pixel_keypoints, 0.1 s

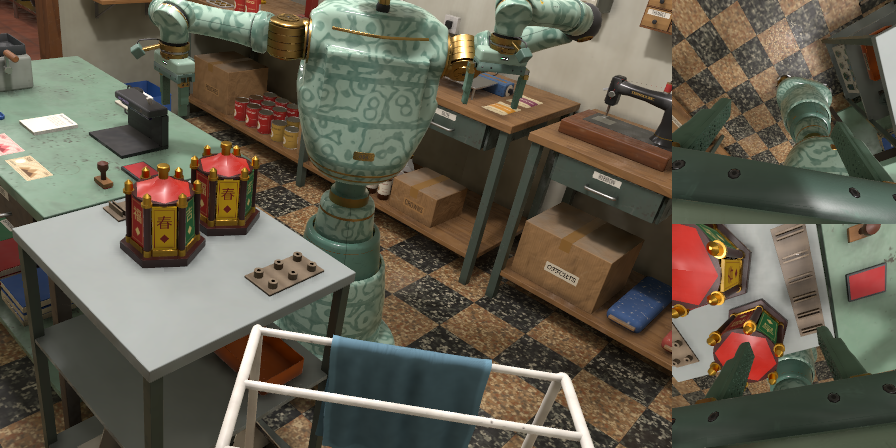R -389 -286 1530, -13 86 50, -66 -45 60, 70. L 362 -289 1494, -13 86 49, -99 -8 -12, 110. Base. Camera 852, 13 -86 -50

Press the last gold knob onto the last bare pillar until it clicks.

done
